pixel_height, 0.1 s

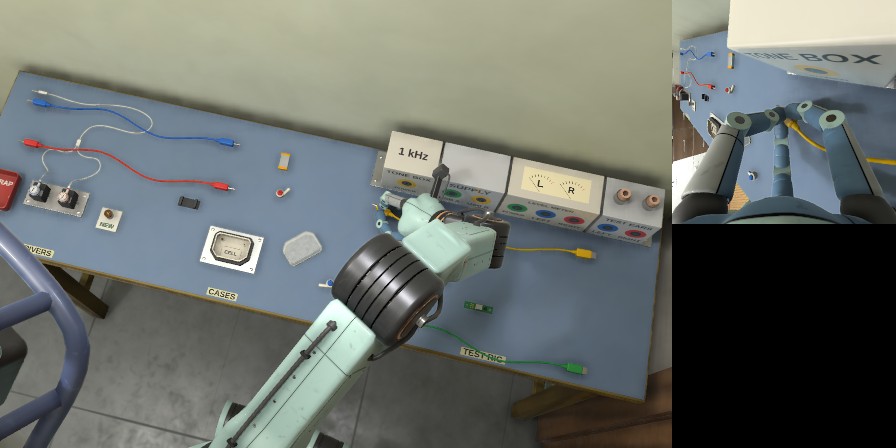R 98 1285 482, -56 68 47, 54 73 -41, 2, tips 0 -5 144, 10 4 145, -12 3 145. Base. Camera 1323, 1 94 33, 100 -1 0

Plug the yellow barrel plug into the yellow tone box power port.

R386204053505516505518t500518488i473487479m532488476 B500500500
